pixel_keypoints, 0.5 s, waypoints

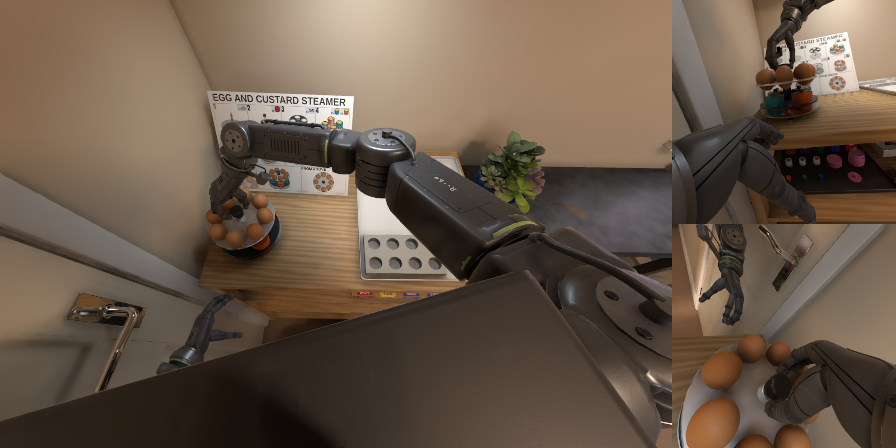R -261 -36 590, 2 49 87, -84 47 -25, 35, tips 13 16 104, 21 63 105, 5 64 105, -8 34 50, -18 33 45. L -264 238 581, 48 4 88, 33 92 -22, 81, tips 13 10 103, 18 -89 104, 3 -90 105, -11 -90 102, -24 -88 86. Base. Head -15 60. Camera 631, 0 -50 -87

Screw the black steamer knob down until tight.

R377434498405475494394483502t499501500i499490500m500490500r500501505l500500505 L348662500 B500500500
